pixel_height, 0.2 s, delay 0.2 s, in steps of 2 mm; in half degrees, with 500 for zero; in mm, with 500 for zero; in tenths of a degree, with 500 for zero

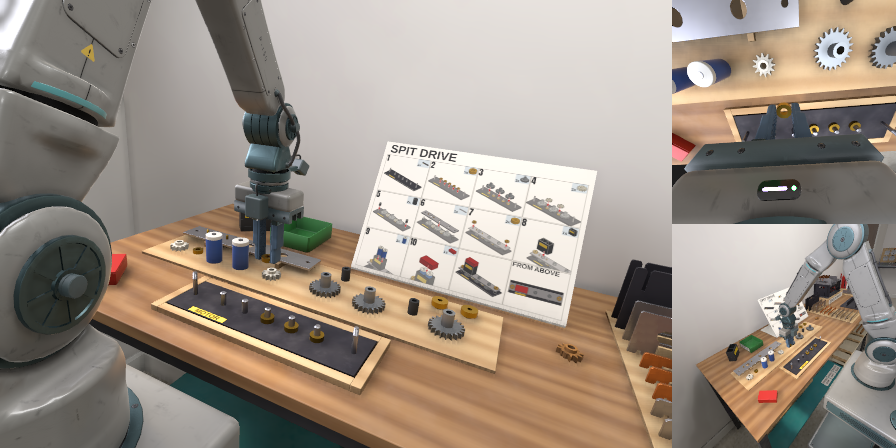R -96 286 649, 1 100 1, 90 -1 -43, 21. Base. Camera 1220, 3 32 95, 100 -9 0

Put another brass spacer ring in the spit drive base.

R225269462500500500491
